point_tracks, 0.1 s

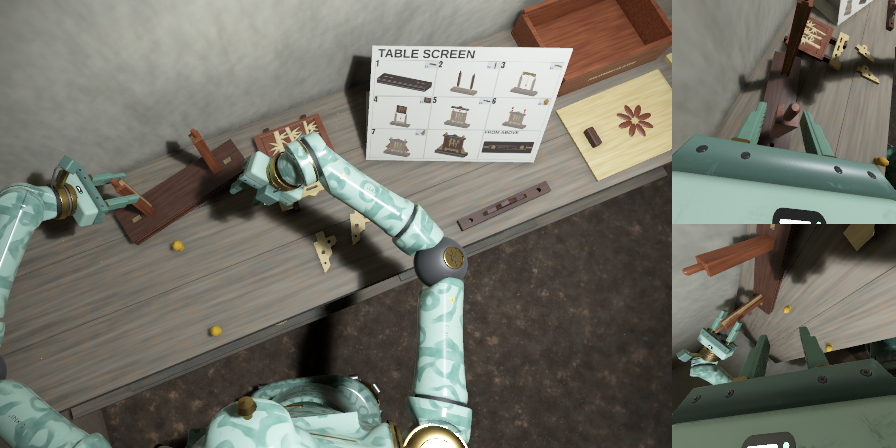R -176 -60 1020, -63 24 74, 75 42 51, 42. L -443 -76 1085, 59 -22 78, 58 79 -22, 48. Base. Camera 1212, 0 -26 -96
0: (279.6, 173.9, 0.932)
1: (232.6, 185.2, 1.004)
2: (259.0, 199.6, 1.036)
10: (68.3, 197.3, 0.991)
11: (132.7, 199.5, 1.077)
12: (117.0, 174.7, 1.092)
base: (0.000, 0.000, 0.000)

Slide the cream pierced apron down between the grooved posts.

0: (279.6, 174.0, 0.931)
1: (232.6, 185.3, 1.004)
2: (259.1, 199.6, 1.036)
10: (64.2, 197.6, 0.982)
11: (129.5, 199.8, 1.069)
12: (113.6, 174.8, 1.083)
